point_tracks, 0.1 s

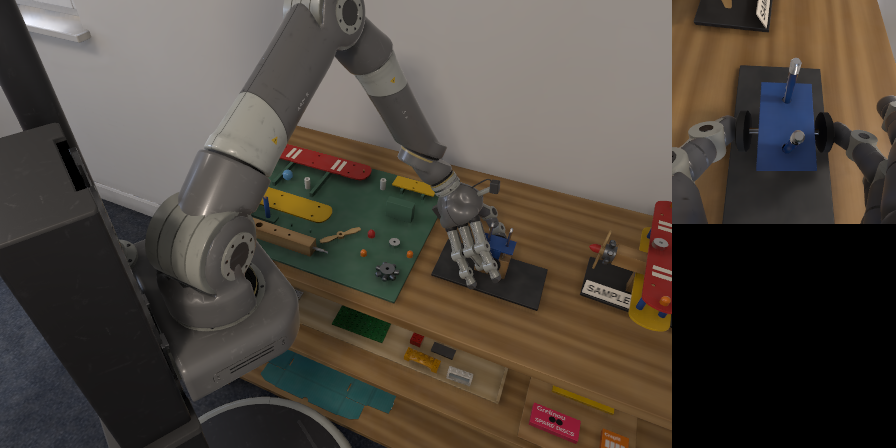R 351 58 1115, 61 77 21, -48 56 -67, 86, tips 0 -55 176, 30 95 176, 0 54 178, -30 95 176. Base. Camera 1636, -2 -74 -67
0: (462.3, 207.7, 1.090)
1: (498.3, 235.4, 1.150)
2: (485.7, 263.8, 1.079)
3: (0.000, -0.055, 0.176)
4: (0.030, 0.095, 0.176)
5: (0.000, 0.054, 0.178)
6: (-0.030, 0.095, 0.176)
base: (0.000, 0.000, 0.000)

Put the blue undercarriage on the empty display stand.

0: (461.2, 213.3, 1.100)
1: (496.0, 242.2, 1.156)
2: (485.3, 266.7, 1.095)
3: (0.000, -0.040, 0.174)
5: (0.000, 0.029, 0.175)
